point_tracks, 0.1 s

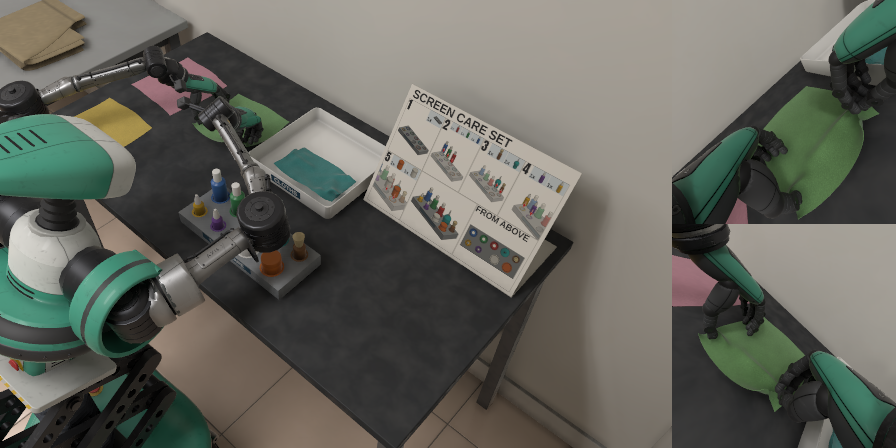R -249 -219 1649, -4 57 82, 40 -74 54, 0, tips 15 50 120, 22 57 124, 5 56 124, -13 54 122, -27 56 109. L -342 -296 1737, 5 71 70, -84 41 -36, 59, tips 15 -14 125, 21 -85 126, 4 -91 125, -12 -89 122, -27 -90 109. Base. Camera 1124, 1 -66 -75
0: (234.9, 105.2, 1.551)
1: (237.1, 141.3, 1.644)
2: (240.8, 136.1, 1.654)
3: (0.015, 0.050, 0.120)
4: (0.022, 0.057, 0.124)
5: (0.005, 0.056, 0.124)
6: (-0.013, 0.054, 0.122)
7: (-0.027, 0.056, 0.109)
10: (201.2, 76.1, 1.653)
11: (196.6, 119.6, 1.723)
12: (222.9, 109.5, 1.751)
13: (0.015, -0.014, 0.125)
14: (0.021, -0.085, 0.126)
15: (0.004, -0.091, 0.125)
16: (-0.012, -0.089, 0.122)
17: (-0.027, -0.090, 0.109)
base: (0.000, 0.000, 0.000)

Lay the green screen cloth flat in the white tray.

0: (235.1, 105.3, 1.552)
1: (237.3, 141.4, 1.645)
2: (241.0, 136.2, 1.655)
3: (0.017, 0.059, 0.116)
4: (0.020, 0.049, 0.122)
5: (0.004, 0.055, 0.123)
6: (-0.013, 0.055, 0.122)
10: (202.6, 76.8, 1.657)
11: (201.6, 118.7, 1.731)
12: (220.5, 111.5, 1.751)
13: (0.016, -0.028, 0.123)
14: (0.021, -0.077, 0.125)
15: (0.004, -0.082, 0.124)
16: (-0.012, -0.082, 0.122)
17: (-0.027, -0.084, 0.109)
